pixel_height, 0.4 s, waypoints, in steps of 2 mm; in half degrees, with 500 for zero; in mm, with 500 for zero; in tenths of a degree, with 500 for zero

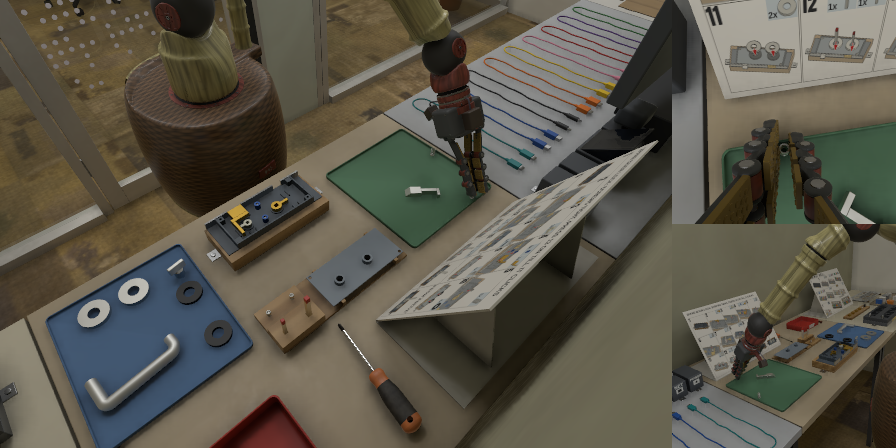R 287 620 609, 31 83 -46, -83 0 -56, 8. Base. Camera 1479, -1 77 63, 100 1 0

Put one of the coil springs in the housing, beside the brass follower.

R465175446503499502492 B500500500
